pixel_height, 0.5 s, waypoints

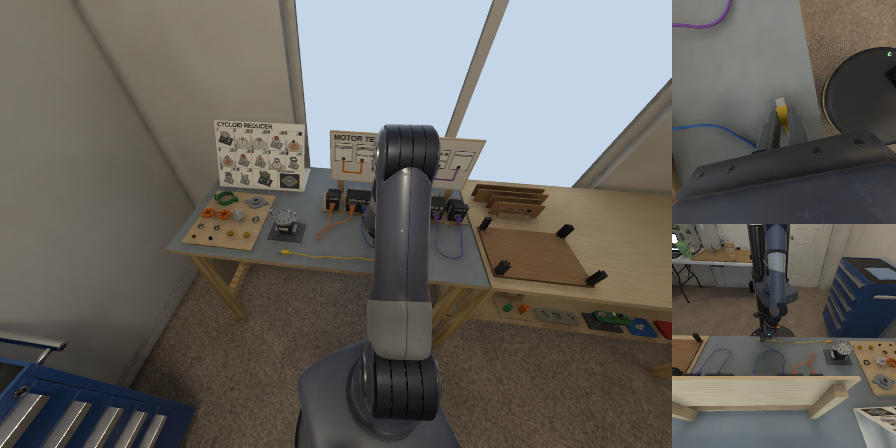R 214 726 494, 43 90 -1, -6 2 -100, 14. Base. Camera 762, 0 74 67, 100 0 0

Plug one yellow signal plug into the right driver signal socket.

R402245074500461499486 B500500500
